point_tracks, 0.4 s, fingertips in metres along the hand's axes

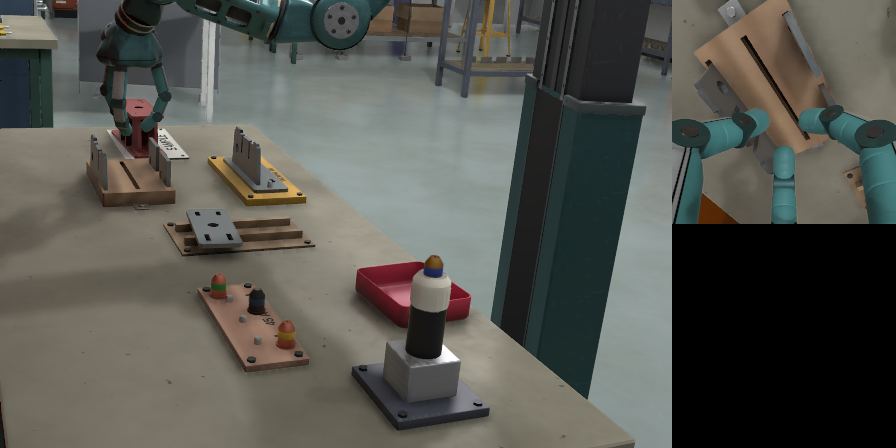R -322 -159 1434, -6 94 34, 79 25 -56, 28, tips 0 -22 152, 19 11 152, -19 11 152. Base. Camera 461, 8 -94 -33
0: (129.1, 45.0, 1.394)
1: (120.2, 118.8, 1.448)
2: (140.5, 124.7, 1.421)
3 thumb: (0.000, -0.022, 0.152)
4 index: (0.019, 0.011, 0.152)
5 middle: (-0.019, 0.011, 0.152)
base: (0.000, 0.000, 0.000)

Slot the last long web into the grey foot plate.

0: (93.8, 52.7, 1.378)
1: (84.9, 127.0, 1.431)
2: (104.9, 133.3, 1.404)
3 thumb: (0.000, -0.023, 0.152)
4 index: (0.020, 0.012, 0.152)
5 middle: (-0.020, 0.011, 0.152)
